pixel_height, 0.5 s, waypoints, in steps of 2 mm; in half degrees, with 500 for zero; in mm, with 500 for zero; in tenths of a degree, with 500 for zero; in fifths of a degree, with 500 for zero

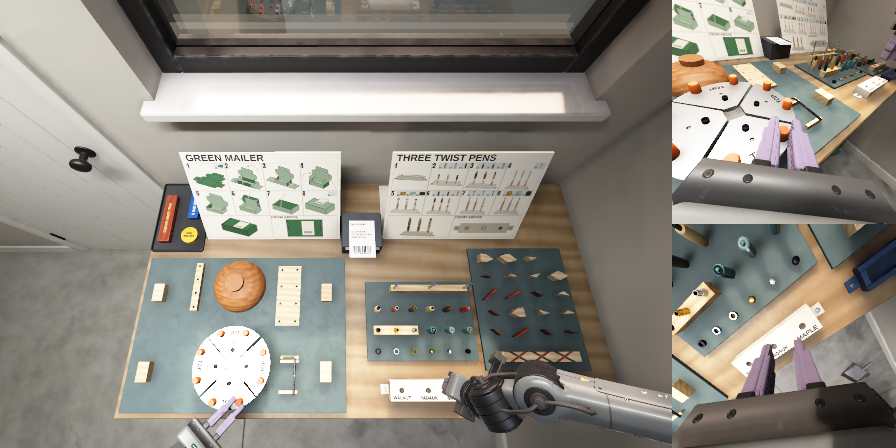R 280 833 -95, 0 100 0, 89 0 -46, 27. L -244 867 -137, 63 33 70, 74 3 -67, 16. Base. Head 0 69. Camera 1813, 0 93 36, 100 0 0

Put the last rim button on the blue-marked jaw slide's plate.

R453387490501499501500 L235405470500500500485 B500500500
